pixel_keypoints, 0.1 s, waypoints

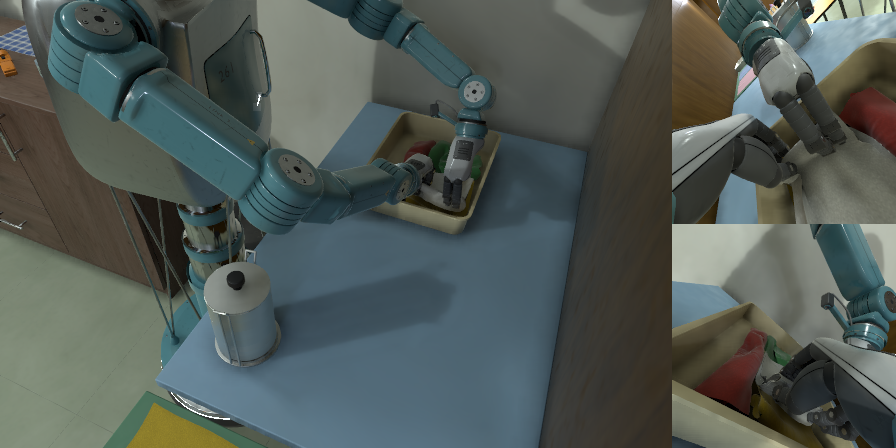R 180 -76 1135, 22 46 86, 55 -79 28, 0, tips 16 43 121, 20 58 124, 5 58 124. L 250 -55 1113, 6 70 71, 31 -69 66, 0, tips 16 -41 123, 21 -56 125, 4 -55 125. Base. Camera 1582, 0 -72 -70

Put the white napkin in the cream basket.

R575404503579452503582446502t502518492i500485494m500494497 L620398504t500490496i499508497m500503498 B500500500
